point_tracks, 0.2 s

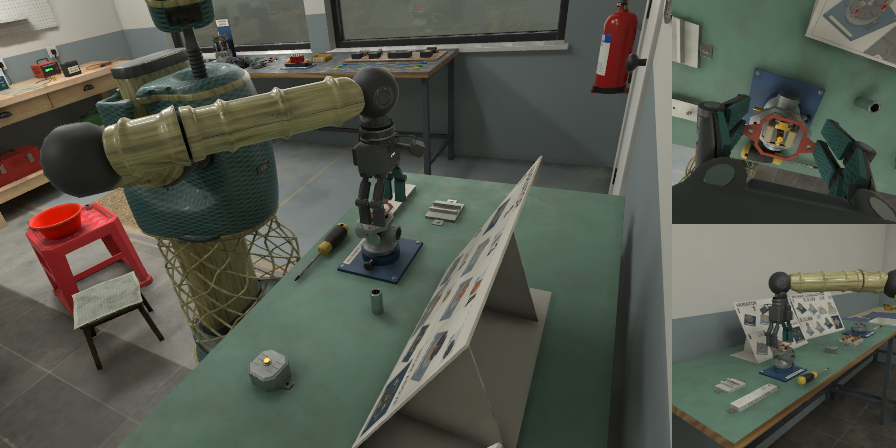R 95 -33 901, 13 85 51, -49 50 -71, 90. Camera 574, -13 -85 -51
0: (377.7, 151.0, 0.840)
1: (393.4, 194.1, 0.941)
2: (370.7, 220.5, 0.862)

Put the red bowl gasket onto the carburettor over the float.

0: (378.3, 158.1, 0.848)
1: (393.7, 200.1, 0.948)
2: (371.3, 226.7, 0.870)
